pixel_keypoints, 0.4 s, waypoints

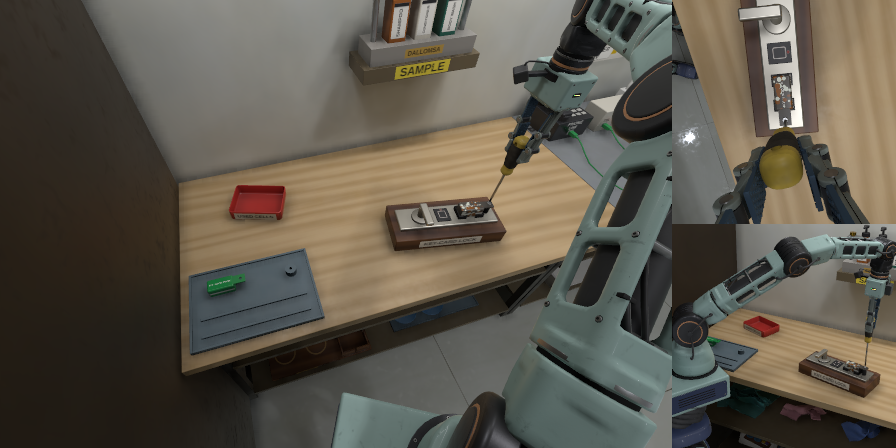R 412 -169 734, -4 64 77, -28 -74 61, 31. Base. Head 12 51. Camera 734, 0 -63 -78

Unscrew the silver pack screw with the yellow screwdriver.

R712316491681392511684384482 B500500500 E499500
